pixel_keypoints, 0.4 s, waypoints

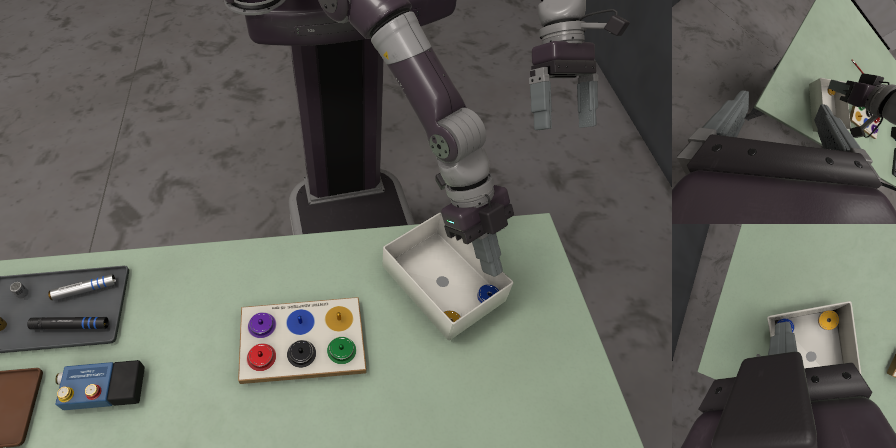R 246 66 853, 34 86 39, -83 47 -31, 0. L 379 -170 889, 8 99 11, -89 12 -44, 94. Camera 1669, -5 -61 -79

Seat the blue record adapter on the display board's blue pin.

R632502551656588549644599548 L724234500702347500750344500
